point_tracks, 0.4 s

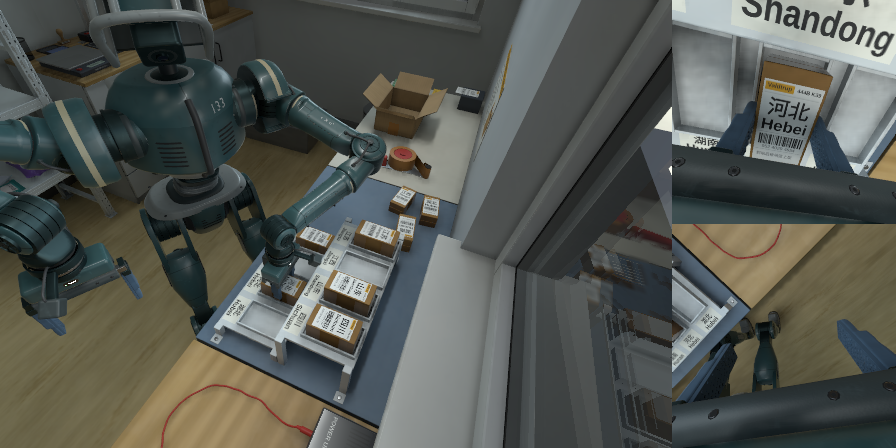R -408 146 592, -5 69 72, -80 40 -45, 110. L -137 160 901, -5 68 73, -40 65 -64, 55. Base. Camera 1617, 5 -69 -72
0: (62.3, 265.3, 0.505)
1: (138.1, 289.0, 0.621)
2: (54.5, 327.7, 0.562)
10: (279.9, 255.9, 0.814)
11: (275.8, 295.2, 0.877)
12: (290.0, 273.2, 0.925)
base: (0.000, 0.000, 0.000)

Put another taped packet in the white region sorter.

10: (280.0, 256.6, 0.816)
11: (273.9, 298.9, 0.873)
12: (292.0, 270.9, 0.934)
